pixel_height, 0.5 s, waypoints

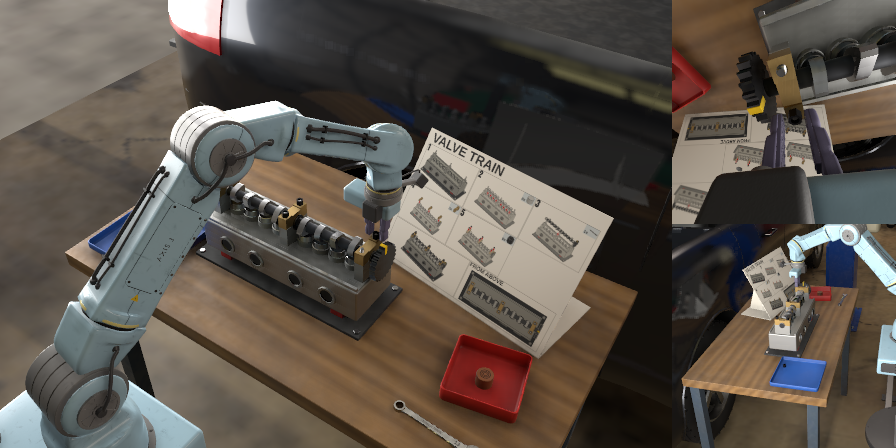R 84 838 974, 0 100 0, -78 0 63, 21. Base. Camera 1030, 0 64 77, 100 0 0

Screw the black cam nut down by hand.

R380228192499372500499 B500500500
